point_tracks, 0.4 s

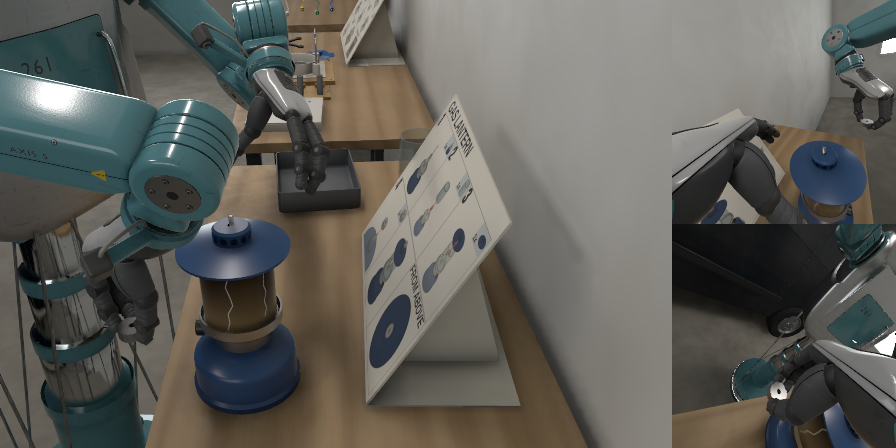R -195 95 631, 1 87 49, -74 -32 59, 19, tips 15 29 124, 24 64 125, 6 62 125. L -90 -61 814, -29 96 1, -75 -24 62, 96, tips 15 23 117, 21 -117 118, 4 -118 119. Base. Camera 608, -2 -87 -49
0: (109.2, 212.0, 0.572)
1: (143.4, 330.6, 0.619)
2: (120.8, 313.9, 0.642)
3: (0.015, 0.029, 0.124)
4: (0.024, 0.064, 0.125)
5: (0.006, 0.062, 0.125)
10: (290.7, 81.0, 0.812)
11: (232.2, 165.5, 0.850)
12: (295.9, 183.3, 0.778)
13: (0.015, 0.023, 0.117)
14: (0.021, -0.117, 0.118)
15: (0.004, -0.118, 0.119)
base: (0.000, 0.000, 0.000)

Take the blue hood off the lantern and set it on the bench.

0: (109.1, 211.9, 0.572)
1: (138.9, 327.3, 0.623)
2: (124.8, 316.8, 0.638)
3: (0.017, 0.042, 0.120)
4: (0.023, 0.055, 0.123)
5: (0.006, 0.057, 0.123)
10: (257.3, 53.0, 0.732)
11: (216.9, 147.3, 0.803)
12: (273.6, 170.6, 0.724)
13: (0.015, 0.024, 0.117)
14: (0.022, -0.117, 0.118)
15: (0.004, -0.117, 0.119)
